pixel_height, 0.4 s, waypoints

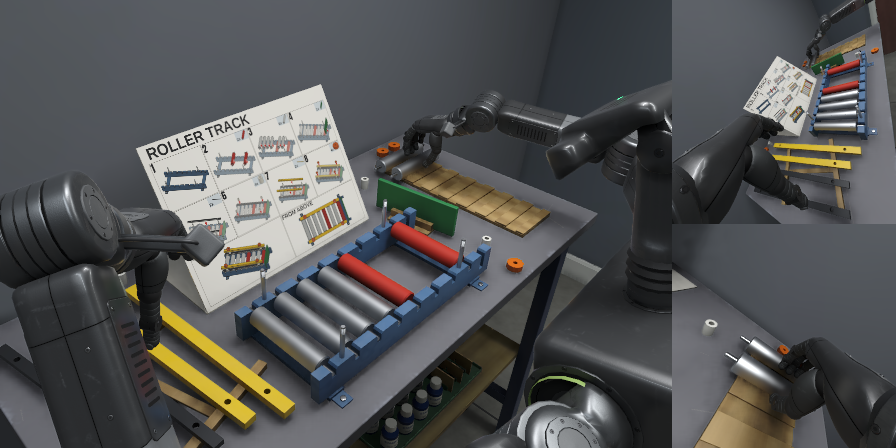R 214 647 1245, -18 97 18, -69 -26 67, 39, tips 15 20 124, 21 74 126, 4 73 125, -13 74 122, -27 75 109. L -171 409 465, 1 99 17, -8 17 -98, 96, tips 15 12 123, 21 -106 124, 4 -106 125, -13 -107 122, -28 -104 102. Base. Camera 693, 1 56 83, 100 -2 0

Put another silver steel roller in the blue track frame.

R416161032500500500492t500504501i500494500m500495500r500494500l500495500 L167290284 B500500500
